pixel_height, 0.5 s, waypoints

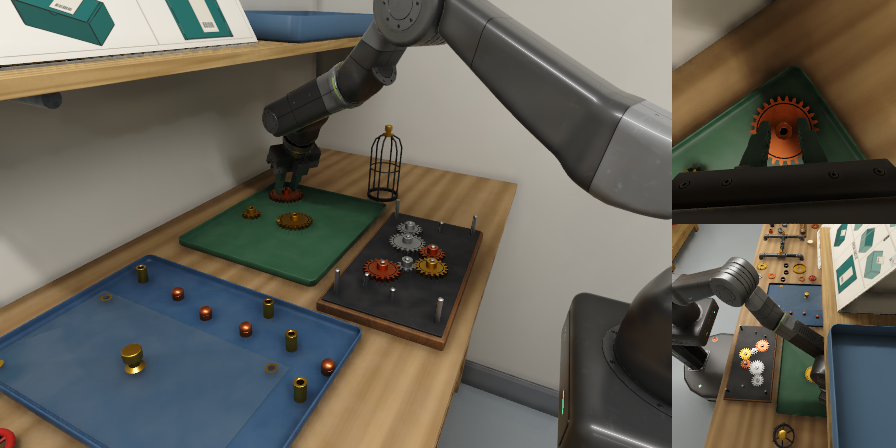R -105 398 972, -24 91 35, 83 0 56, 30. Camera 428, 2 45 89, 100 -4 0

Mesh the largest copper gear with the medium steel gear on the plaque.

R285183038500500500470
